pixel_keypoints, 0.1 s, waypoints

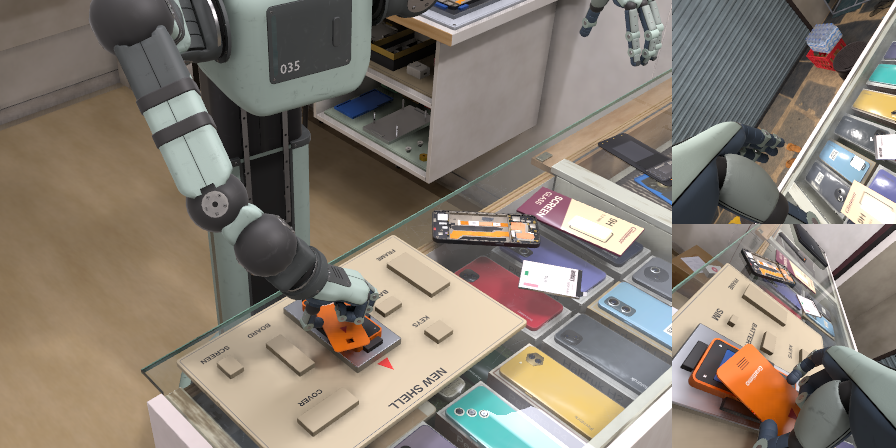R 4 127 1105, -2 75 66, 94 -21 27, 27, tips 13 12 91, 13 67 91, 5 37 55, -8 35 49. L 371 -243 1146, 0 79 61, -50 -53 69, 81, tips 13 10 103, 18 -89 104, 3 -89 105, -11 -90 102. Base. Camera 818, 0 -80 -61

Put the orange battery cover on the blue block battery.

R511534521496640519513624522t500504499i500496499m500500501r500500500 L791119500746209500800252500 B500500500
